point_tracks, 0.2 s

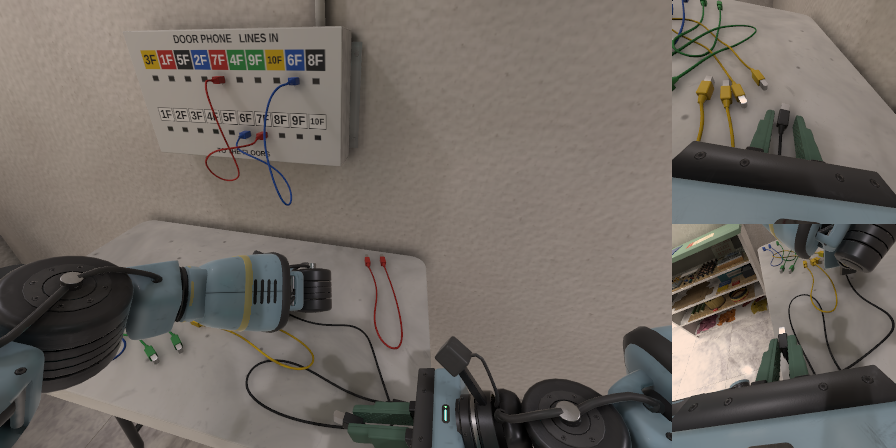R 32 241 339, -84 27 47, 33 -43 84, 12. L -193 151 626, -73 17 67, 55 -44 71, 27. Base. Head 2 31. Camera 1206, 0 -86 -51
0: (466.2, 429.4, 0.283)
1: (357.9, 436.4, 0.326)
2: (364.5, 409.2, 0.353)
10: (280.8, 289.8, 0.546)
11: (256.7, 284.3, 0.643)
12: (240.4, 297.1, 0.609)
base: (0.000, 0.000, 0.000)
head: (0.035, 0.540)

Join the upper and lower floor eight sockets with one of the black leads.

0: (465.9, 428.9, 0.283)
1: (359.0, 430.5, 0.331)
2: (363.2, 413.6, 0.348)
10: (280.5, 290.7, 0.545)
11: (252.1, 289.2, 0.633)
12: (245.1, 294.7, 0.618)
